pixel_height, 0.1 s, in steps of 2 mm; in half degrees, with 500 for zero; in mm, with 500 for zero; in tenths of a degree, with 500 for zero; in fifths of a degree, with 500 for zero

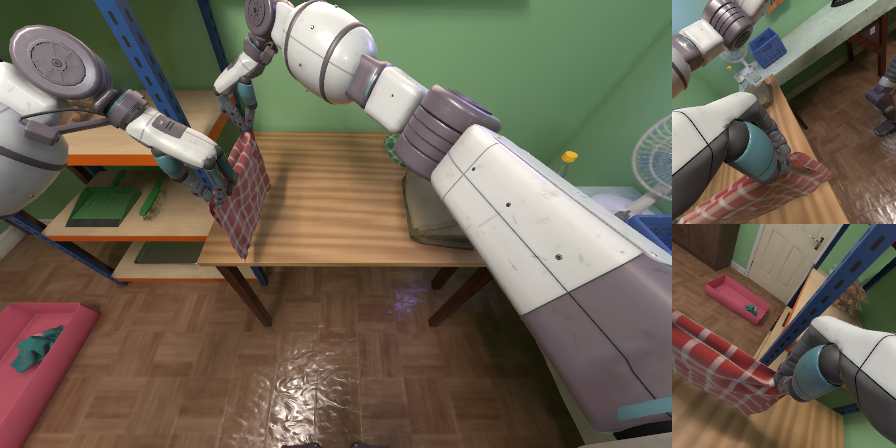R -250 348 628, 0 100 0, -100 0 -1, 0, tips 18 53 153, 30 61 154, 6 68 152. L -252 348 349, 0 100 0, -100 0 2, 0, tips 20 -48 152, 26 -69 154, 5 -68 153. Base. Head 0 52. Camera 1384, 0 78 62, 100 0 0

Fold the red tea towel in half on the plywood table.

R245123518500500500500t508534484i499476488m501493497 L212195518t506468486i503523490m501510495
